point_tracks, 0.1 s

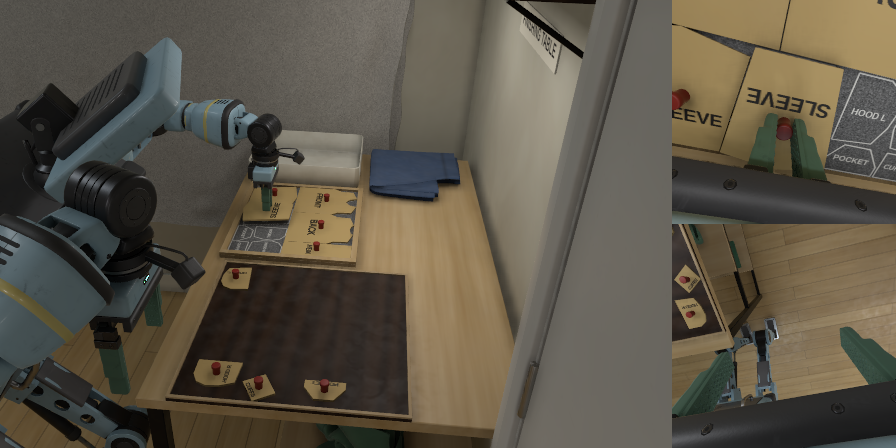R -244 153 742, -3 86 50, -7 50 -86, 110. L -183 -53 1602, -3 86 50, -8 50 -86, 15. Base. Camera 809, 3 -86 -50
0: (122.7, 266.5, 0.681)
1: (154.2, 313.8, 0.798)
2: (117.0, 385.9, 0.686)
10: (264.9, 162.0, 1.542)
11: (265.0, 206.4, 1.587)
12: (267.5, 200.1, 1.618)
base: (0.000, 0.000, 0.000)

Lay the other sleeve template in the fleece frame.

0: (122.7, 266.4, 0.681)
1: (154.1, 313.7, 0.798)
2: (117.0, 385.8, 0.686)
10: (265.1, 164.7, 1.545)
11: (265.8, 207.6, 1.597)
12: (267.2, 204.0, 1.614)
